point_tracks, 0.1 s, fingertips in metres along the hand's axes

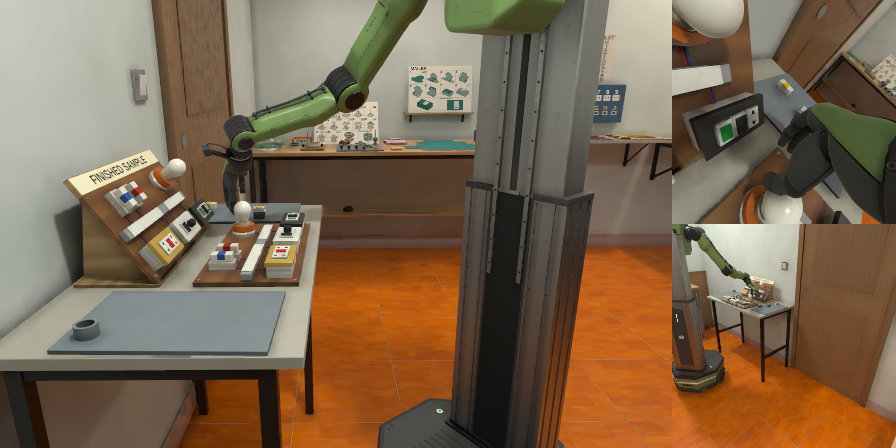R -274 -51 1298, 2 97 26, -34 -24 91, 41, tips 23 23 124, 24 80 125, 6 79 125, -10 40 66. Base. Camera 1200, -1 -96 -28
0: (229.4, 159.0, 1.267)
1: (234.2, 206.2, 1.270)
2: (231.0, 201.5, 1.325)
3 thumb: (0.023, 0.023, 0.124)
4 index: (0.024, 0.080, 0.125)
5 middle: (0.006, 0.079, 0.125)
6 ring: (-0.010, 0.040, 0.066)
base: (0.000, 0.000, 0.000)

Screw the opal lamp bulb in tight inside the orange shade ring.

0: (233.4, 158.7, 1.274)
1: (238.5, 205.7, 1.278)
2: (235.0, 200.6, 1.335)
3 thumb: (0.010, 0.021, 0.123)
6 ring: (-0.010, 0.041, 0.066)
